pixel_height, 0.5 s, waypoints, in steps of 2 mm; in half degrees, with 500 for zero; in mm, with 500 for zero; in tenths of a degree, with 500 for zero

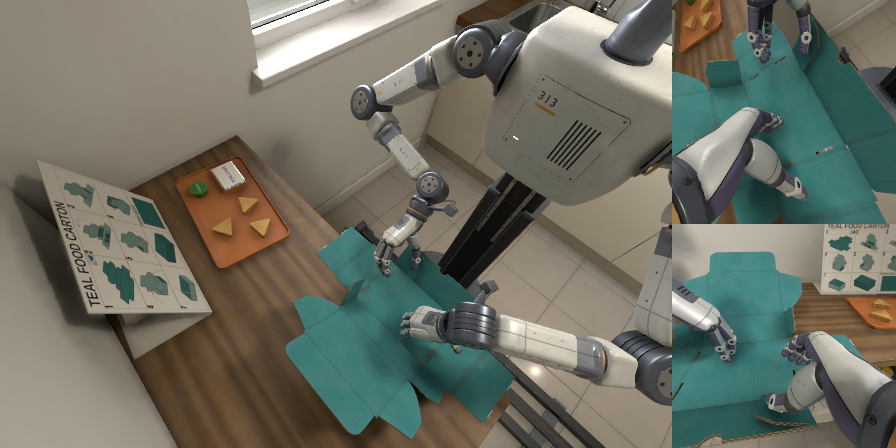R 205 797 382, 13 79 -60, -95 -8 -31, 64, tips 16 9 124, 21 88 125, 4 88 125, -13 88 121, -28 90 109. L 268 805 213, 32 93 -18, 70 -36 -62, 96, tips 15 13 123, 21 -106 124, 4 -105 126, -12 -107 122, -28 -104 102. Base. Camera 1724, 4 84 54, 100 -4 0

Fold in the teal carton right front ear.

R400267463501500500510t499490500i500505500m500505500r500505500l500505498 L433335456499500497500t500499500m501498501r500500500 B500500500
